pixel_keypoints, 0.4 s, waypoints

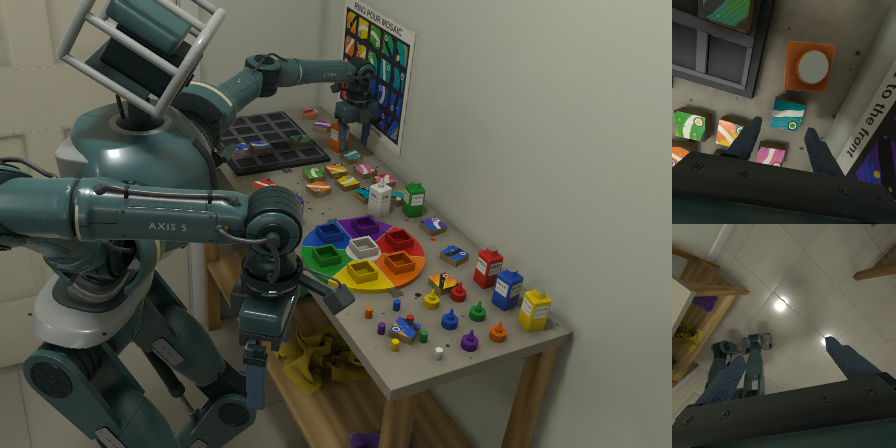R -82 173 889, -7 84 53, -17 51 -84, 110. L 48 -225 1997, -8 84 54, 86 -21 46, 60. Base. Camera 923, 7 -84 -53

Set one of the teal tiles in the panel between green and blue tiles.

R435591500 L520317503529374503505381503 B500500500
